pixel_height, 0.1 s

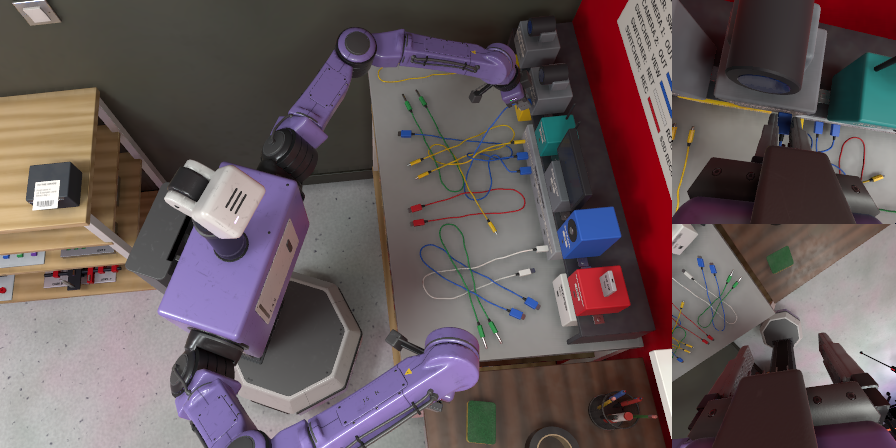R 110 1091 123, 0 100 0, -31 0 -95, 94. L 405 1374 857, 51 86 4, 7 0 -100, 19. Base. Camera 1528, -6 93 36, 100 7 0

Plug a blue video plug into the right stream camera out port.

R438375436500500500500 L524100152500500500511 B500500500
